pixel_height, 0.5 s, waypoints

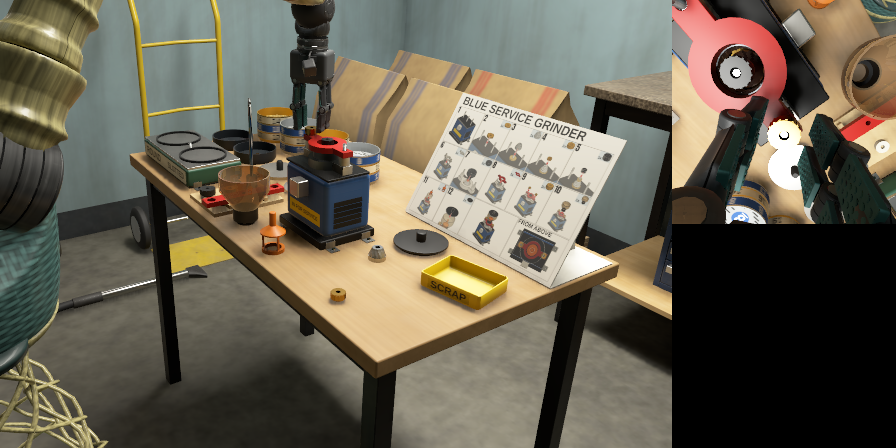R -43 382 1366, 0 100 -1, -94 0 34, 38. Base. Camera 611, 1 41 91, 100 -2 0

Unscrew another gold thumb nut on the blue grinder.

R311124220500500500500 B500500500
